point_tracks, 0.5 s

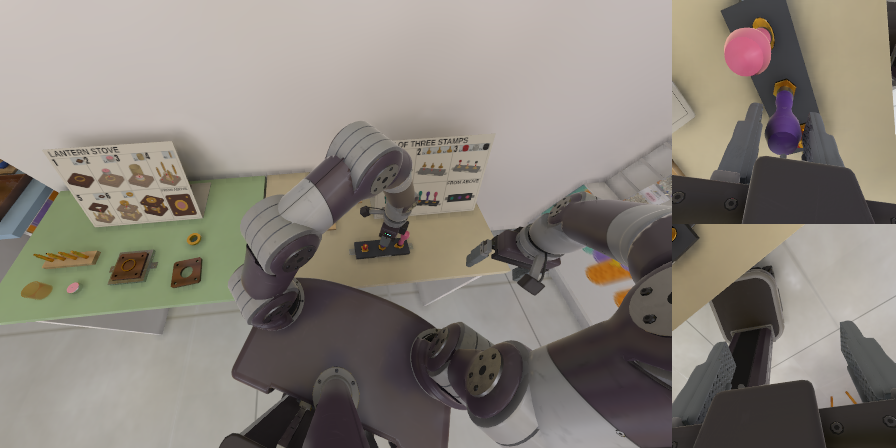R 373 102 529, 1 49 87, 94 28 -17, 94. L 172 45 764, 1 50 87, -41 79 -45, 37. Base. Camera 785, 0 -50 -87
0: (531.3, 245.4, 0.425)
1: (467.8, 258.5, 0.539)
2: (519.0, 273.8, 0.520)
10: (392.8, 218.1, 0.660)
11: (382.7, 243.3, 0.751)
12: (388.0, 229.6, 0.777)
base: (0.000, 0.000, 0.000)

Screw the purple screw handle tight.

0: (531.2, 245.4, 0.425)
1: (467.7, 258.4, 0.539)
2: (519.0, 273.7, 0.520)
10: (392.8, 218.1, 0.661)
11: (391.8, 241.8, 0.754)
12: (379.0, 230.8, 0.775)
